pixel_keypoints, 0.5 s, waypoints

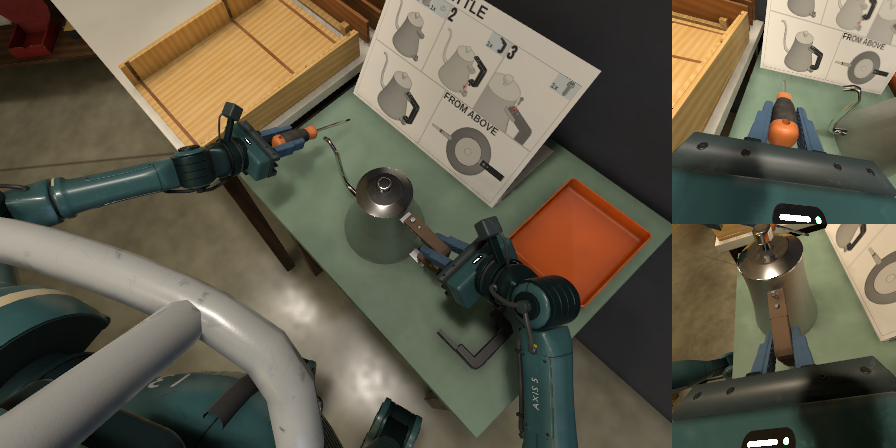R 165 38 687, -45 -28 85, 75 -64 18, 22. L -87 -170 813, 72 -36 59, 64 68 -36, 31. Base. Camera 782, -11 -39 -91

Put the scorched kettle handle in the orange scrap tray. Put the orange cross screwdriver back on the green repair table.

R652574500593538503602526497 L404426571456402566451394552 B500500500
